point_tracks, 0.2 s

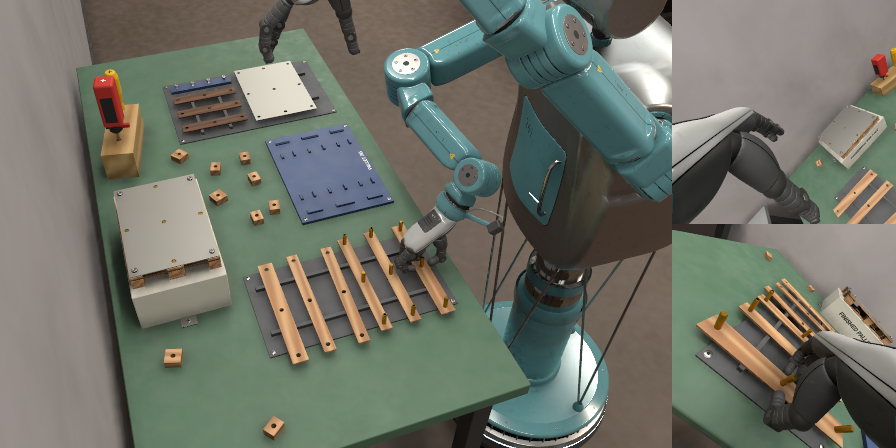R 165 88 1348, 0 71 70, -94 24 -24, 15, tips 17 24 107, 18 65 108, 6 43 74. L -33 -239 925, -7 72 69, 98 -8 18, 96, tips 15 12 123, 21 -106 124, 4 -106 125. Base. Camera 1016, 0 -71 -70
0: (424.1, 224.7, 1.263)
1: (426.6, 265.5, 1.352)
2: (410.3, 270.0, 1.343)
3: (0.017, 0.024, 0.107)
4: (0.018, 0.065, 0.108)
5: (0.006, 0.043, 0.074)
10: (314.9, -40.4, 0.842)
11: (352.3, 45.4, 0.935)
12: (267.9, 48.4, 0.914)
13: (0.015, 0.012, 0.123)
14: (0.021, -0.106, 0.124)
15: (0.004, -0.106, 0.125)
base: (0.000, 0.000, 0.000)

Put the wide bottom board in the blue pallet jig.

0: (424.1, 224.7, 1.263)
1: (425.9, 265.7, 1.351)
2: (411.2, 269.7, 1.344)
3: (0.018, 0.026, 0.107)
4: (0.018, 0.064, 0.108)
10: (314.8, -40.4, 0.842)
11: (352.2, 45.4, 0.935)
12: (267.9, 48.4, 0.914)
